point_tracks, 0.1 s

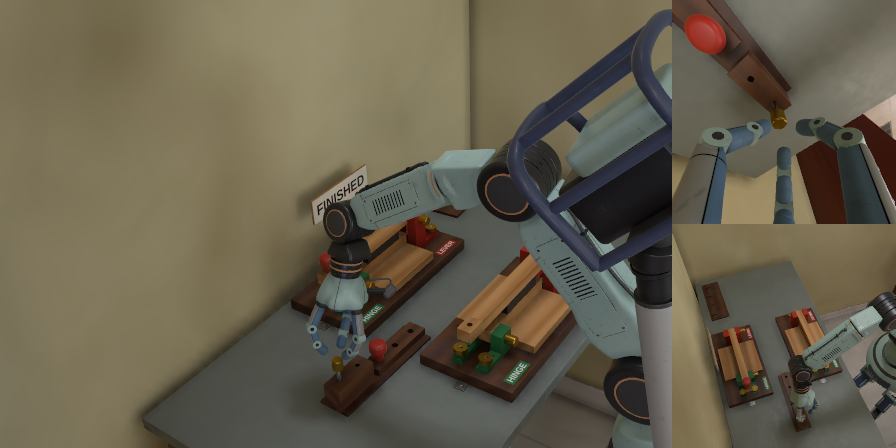R 2 230 1558, -9 94 31, -30 27 -91, 33, tips 0 -25 147, 21 12 146, -21 12 146. Base. Camera 1150, -9 -85 -52
0: (342.5, 287.0, 1.520)
1: (340.5, 340.5, 1.582)
2: (332.0, 352.1, 1.534)
3: (0.000, -0.025, 0.147)
4: (0.021, 0.012, 0.146)
5: (-0.021, 0.012, 0.146)
base: (0.000, 0.000, 0.000)

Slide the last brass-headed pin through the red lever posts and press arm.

0: (342.9, 288.1, 1.521)
1: (340.7, 341.3, 1.583)
2: (332.2, 353.2, 1.534)
3: (0.000, -0.025, 0.146)
5: (-0.022, 0.013, 0.146)
